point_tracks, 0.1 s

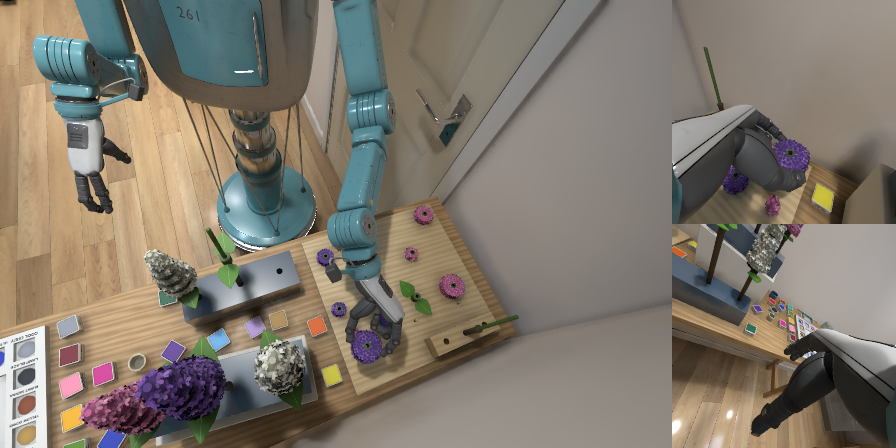R -442 -83 654, -10 44 89, -7 89 -45, 96, tips 15 -12 123, 21 106 124, 4 106 125. L 60 224 612, -32 89 32, -93 -36 7, 33, tips 15 -14 124, 15 -80 125, 6 -44 66. Base. Camera 761, 10 -44 -89
0: (78.3, 142.0, 0.547)
1: (125.0, 158.4, 0.680)
2: (103.4, 206.8, 0.628)
3: (0.015, -0.012, 0.123)
4: (0.021, 0.106, 0.124)
5: (0.004, 0.106, 0.125)
10: (391.0, 289.6, 0.574)
11: (353.8, 337.0, 0.614)
12: (380.1, 347.9, 0.610)
13: (0.015, -0.014, 0.124)
14: (0.015, -0.080, 0.125)
15: (0.006, -0.044, 0.066)
base: (0.000, 0.000, 0.000)

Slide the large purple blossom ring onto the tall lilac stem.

0: (78.2, 142.0, 0.546)
1: (124.9, 158.3, 0.679)
2: (103.3, 206.7, 0.628)
10: (382.8, 270.3, 0.538)
11: (345.6, 321.9, 0.579)
12: (365.4, 331.3, 0.575)
13: (0.016, -0.026, 0.122)
14: (0.016, -0.067, 0.124)
15: (0.006, -0.044, 0.064)
